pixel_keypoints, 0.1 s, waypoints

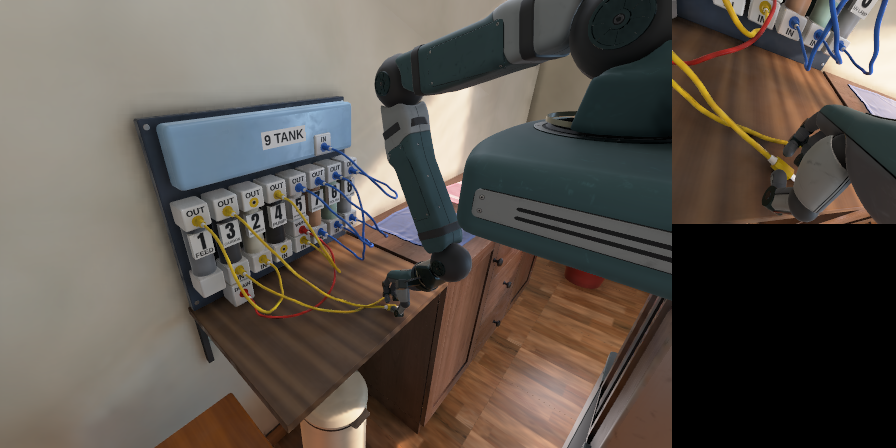R 134 209 779, -22 90 38, -25 -43 87, 11, tips 17 28 106, 17 65 108, 6 43 74. Camera 550, -2 -89 -45

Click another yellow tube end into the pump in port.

R566566505555634501549618509t500500500i500500500m500500500
